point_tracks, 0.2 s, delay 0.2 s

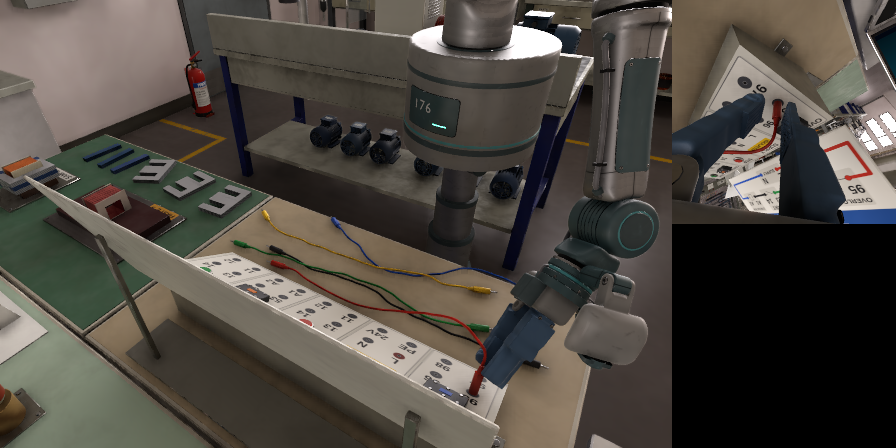R 215 201 566, -58 81 8, -5 6 -100, 25. Camera 1418, -4 -80 -60
0: (549.2, 301.4, 0.557)
1: (488.7, 365.3, 0.589)
2: (499.7, 379.2, 0.544)

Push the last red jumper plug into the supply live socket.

0: (542.2, 269.3, 0.566)
1: (489.1, 338.3, 0.596)
2: (507.2, 353.3, 0.553)
